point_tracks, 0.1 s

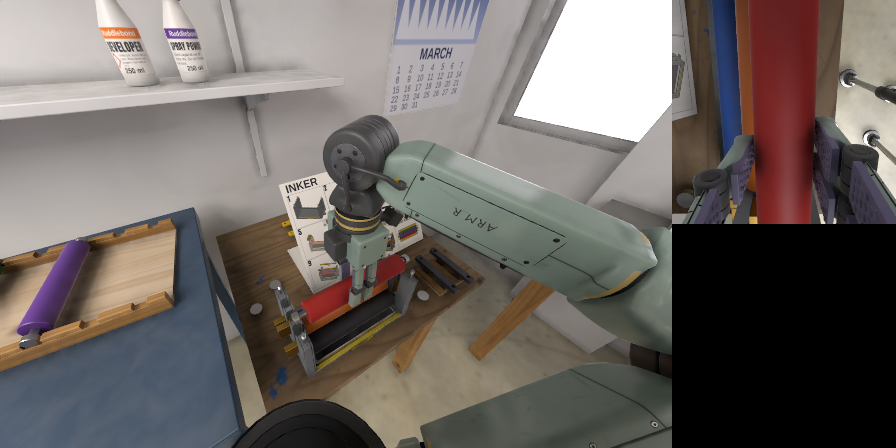R 30 109 410, 0 77 63, 52 54 -66, 39. Base. Head -15 39. Camera 1354, 0 -77 -64
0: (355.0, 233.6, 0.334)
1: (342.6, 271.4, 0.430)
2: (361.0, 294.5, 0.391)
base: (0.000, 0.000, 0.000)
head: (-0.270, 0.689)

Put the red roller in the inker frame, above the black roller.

0: (354.2, 242.0, 0.345)
1: (343.7, 278.6, 0.437)
2: (358.7, 297.9, 0.405)
